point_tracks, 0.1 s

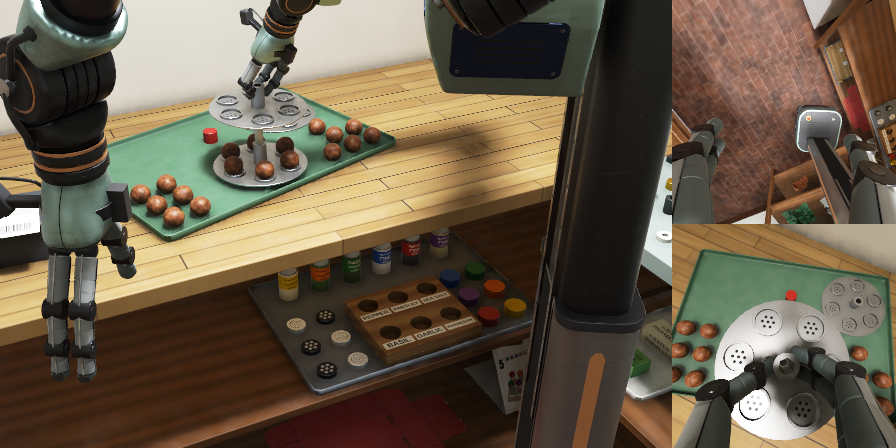R -146 -250 1528, -33 59 74, 60 -47 65, 15, tips 0 -16 144, 12 14 146, -12 17 146. L -217 80 763, 1 85 52, 9 -52 85, 126, tips 0 75 145, 12 -74 147, -12 -74 147. Base. Camera 1620, -1 -85 -52
0: (273.6, 38.9, 1.440)
1: (249.7, 91.4, 1.517)
2: (262.1, 84.5, 1.539)
3: (0.000, -0.016, 0.144)
4: (0.012, 0.014, 0.146)
5: (-0.012, 0.017, 0.146)
10: (78.3, 196.9, 0.701)
11: (124.9, 265.0, 0.825)
12: (71.6, 362.3, 0.701)
13: (0.000, 0.075, 0.145)
14: (0.012, -0.074, 0.147)
15: (-0.012, -0.074, 0.147)
base: (0.000, 0.000, 0.000)

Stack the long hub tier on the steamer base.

0: (273.9, 41.7, 1.442)
1: (252.6, 92.5, 1.524)
2: (259.8, 88.5, 1.537)
3: (0.000, 0.001, 0.137)
4: (0.012, 0.002, 0.141)
5: (-0.012, 0.001, 0.140)
10: (78.3, 197.1, 0.700)
11: (124.8, 265.1, 0.825)
12: (71.5, 362.5, 0.701)
